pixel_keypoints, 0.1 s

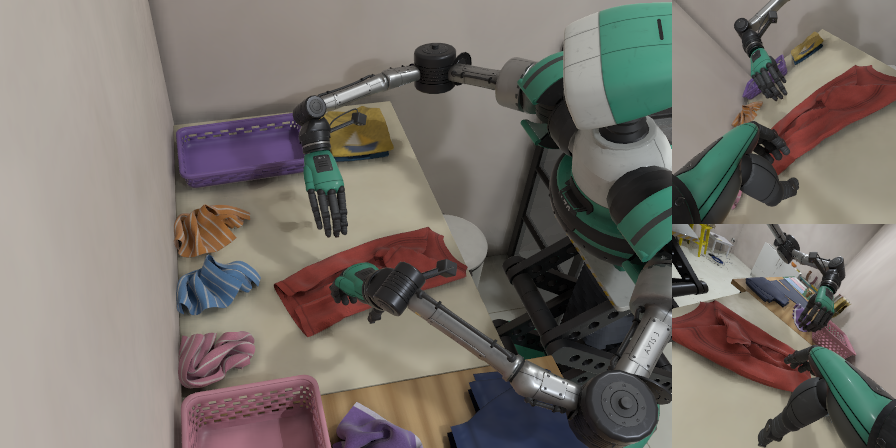R -4 -19 1361, 6 83 56, 25 53 -81, 96, tips 16 -11 123, 21 105 125, 4 105 125, -13 105 122, -28 102 103. L 53 149 1168, -4 66 75, 44 69 -58, 35, tips 15 -22 124, 21 -72 125, 4 -72 125, -12 -72 122, -28 -74 109. Base. Camera 1772, 0 -72 -69

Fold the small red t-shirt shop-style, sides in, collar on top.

R491413496490466497497510497t499503501i500497501m500499500r500497500l500499501 L534560500534636501522606499t500500500i500500500m500500500r500500500l500500500 B500500500
